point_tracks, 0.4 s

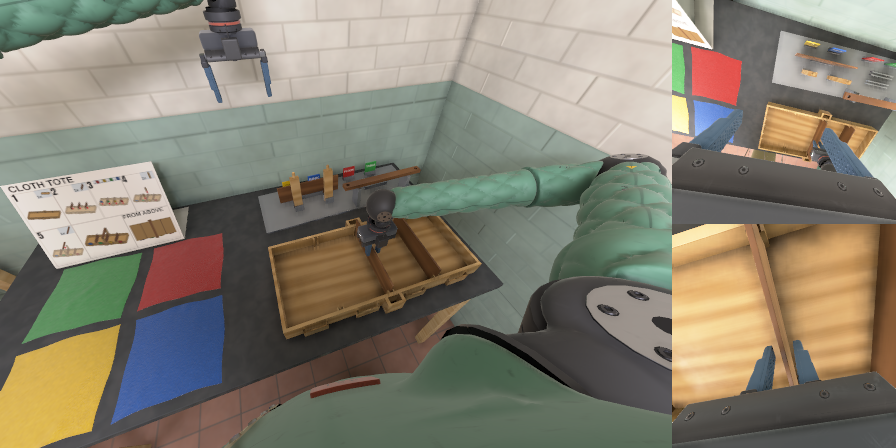R 124 89 753, 0 66 75, 95 -24 22, 26. L -230 -327 561, 0 66 75, 94 -26 23, 110. Base. Head -20 48. Camera 712, 0 -66 -75
0: (376.9, 226.2, 0.663)
1: (365.5, 251.3, 0.748)
2: (378.0, 247.7, 0.758)
10: (225.9, 29.8, 0.472)
11: (269.3, 89.4, 0.576)
12: (215.7, 95.7, 0.546)
base: (0.000, 0.000, 0.000)
head: (-0.350, 0.837)

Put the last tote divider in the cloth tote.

0: (377.6, 208.2, 0.618)
1: (365.8, 237.4, 0.702)
2: (378.8, 233.1, 0.713)
10: (225.6, 29.7, 0.471)
11: (269.2, 89.3, 0.576)
12: (215.5, 95.7, 0.546)
